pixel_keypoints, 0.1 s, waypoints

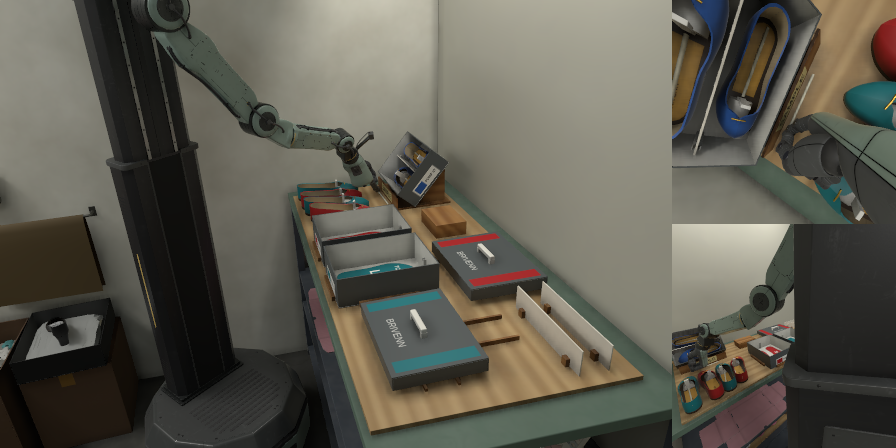R 123 -196 2056, 20 -8 98, 32 95 1, 0, tips 42 93 114, 37 130 146, 7 48 77, -13 46 71. Base. Camera 767, -7 -91 -41

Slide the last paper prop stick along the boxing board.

R528426488531422489532430489i499503498m500500500r500500500 B500500500
